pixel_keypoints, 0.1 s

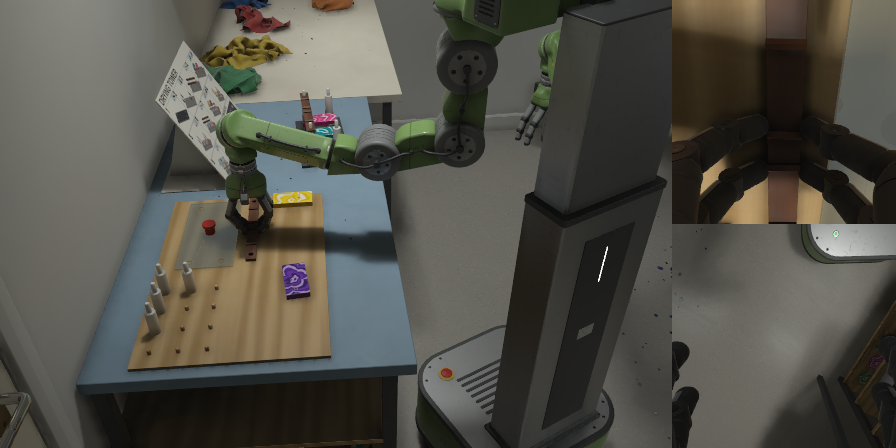R 596 -265 1800, 5 81 58, -88 31 -35, 126, tips 18 -74 147, 18 74 147, -18 74 147, -18 -74 147. L -200 1 1493, 5 81 58, -100 7 -2, 21, tips 18 19 146, 18 -19 146, -18 -19 146, -18 19 146. Base. Camera 887, -5 -81 -58

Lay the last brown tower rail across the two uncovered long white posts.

R711304500723352500685371500 L409435500410500500421499500t500491497i500512496m500512496r500489496 B500500500
